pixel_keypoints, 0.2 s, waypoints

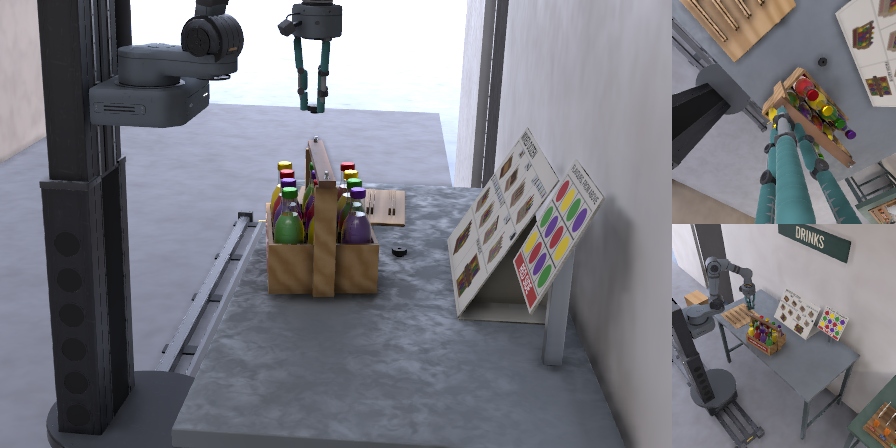R -42 -245 1894, -3 95 31, 100 2 3, 29. Base. Camera 660, 3 -95 -31

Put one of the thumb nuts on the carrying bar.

R480235501473322501483323501 B500500500
